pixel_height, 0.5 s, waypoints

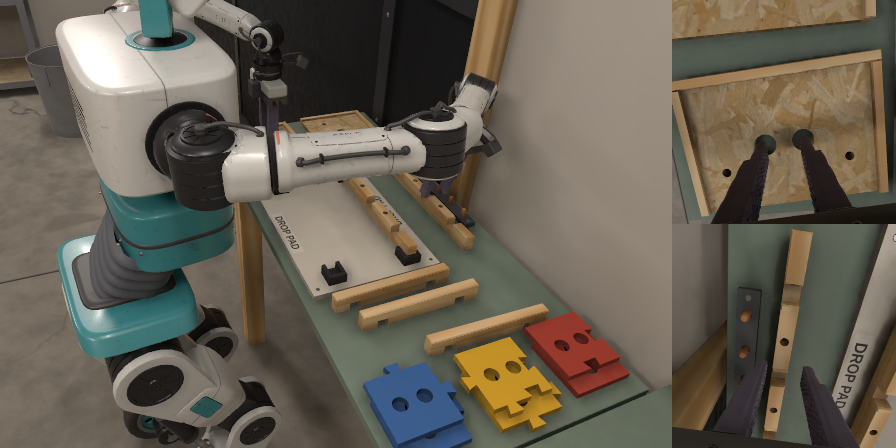R 252 652 1007, -10 97 23, -92 0 -40, 39. L -134 674 1240, 0 100 0, 45 0 -89, 37. Base. Camera 707, 3 60 80, 100 -5 0

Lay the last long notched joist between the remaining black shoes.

R436188053501500500500 L268138033 B500500500
